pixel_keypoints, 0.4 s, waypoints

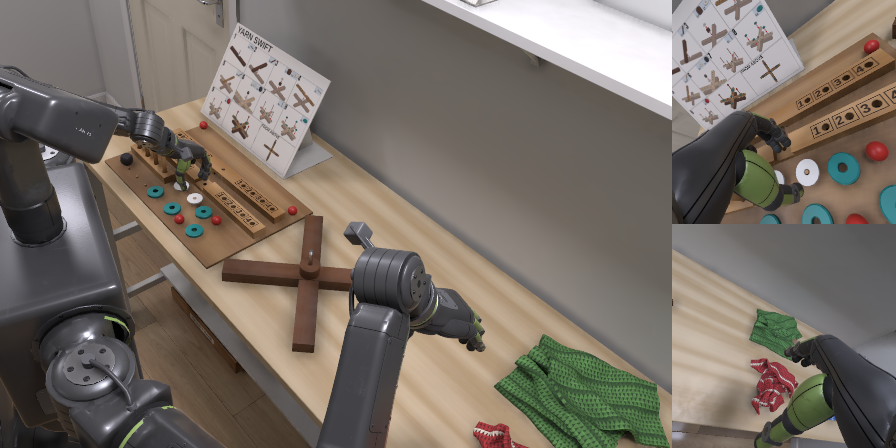R 126 168 809, -9 73 67, 89 -24 39, 96, tips 15 -12 123, 21 106 124, 4 106 125, -13 107 122, -28 104 102. L -362 -111 1472, -10 73 67, -59 50 -63, 48, tips 14 -16 125, 23 -78 126, 6 -78 125, -10 -40 66, -21 -39 60. Base. Camera 1023, 9 -73 -67

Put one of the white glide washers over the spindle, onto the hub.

R607593500 L354383506350447510364433503t501494500i500509500m500509500r500500499l500500499 B500500500
